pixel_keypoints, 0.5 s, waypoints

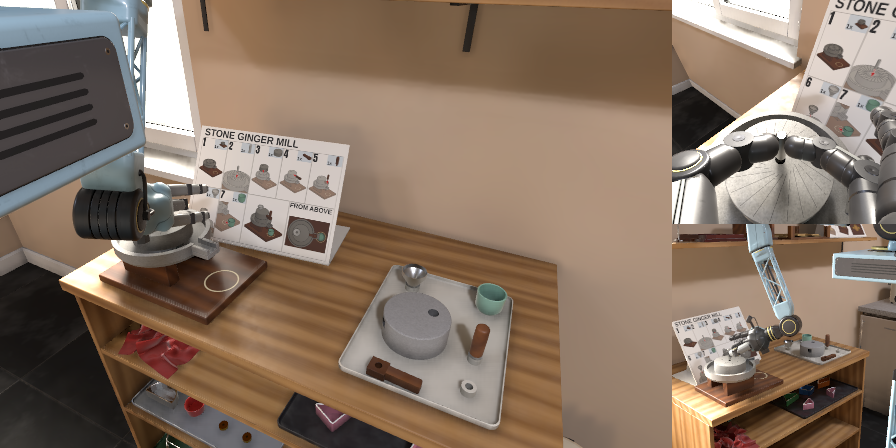R -393 -40 869, -19 -9 98, 98 -8 18, 4, tips 0 -17 158, 30 97 176, 0 10 160, -30 95 176. Camera 596, 2 -86 -51

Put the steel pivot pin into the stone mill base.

R308482504319476504327476503t500505498i500500500m500492496r500500499
